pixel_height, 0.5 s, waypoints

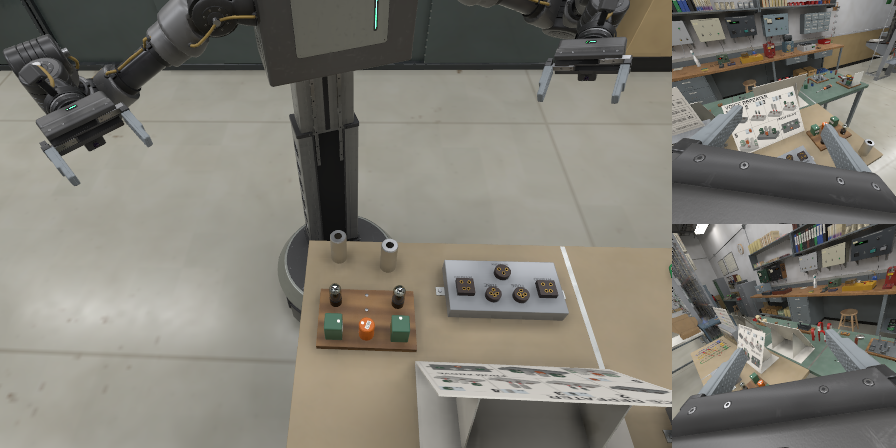R -367 450 495, 67 12 -73, -74 1 -68, 110. L 423 490 673, -43 25 -87, -82 30 49, 110. Camera 967, -3 79 62, 100 4 0

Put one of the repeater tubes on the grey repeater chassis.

R116158518500497500500 L579089477500497500500
